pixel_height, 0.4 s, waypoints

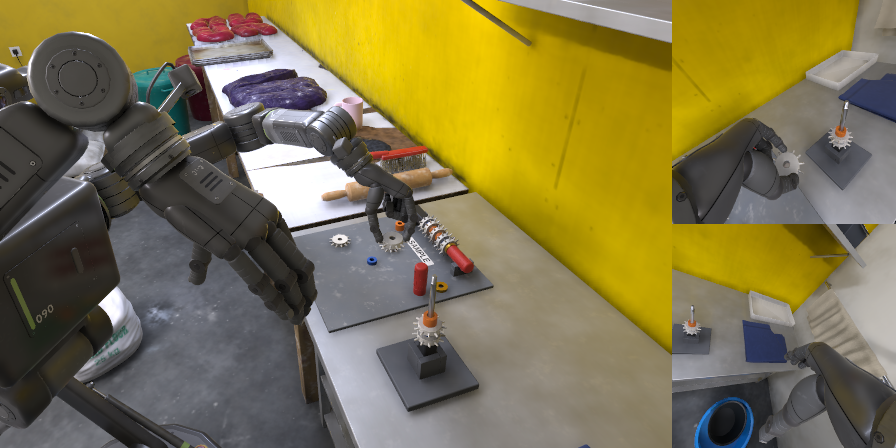R -96 307 359, 0 100 0, 95 0 -30, 96, tips 15 -12 123, 21 106 124, 4 106 125, -13 107 122, -28 104 102. L 87 519 737, 2 93 -38, -100 2 0, 21, tips 16 -22 125, 15 -73 126, 7 -44 63, -10 -42 56, -22 -42 51. Base. Camera 731, -2 55 83, 100 4 0

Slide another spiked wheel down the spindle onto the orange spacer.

R249283424 L423233265500497499484t500488497i501511498m500500500r500499499l501501501 B500500500
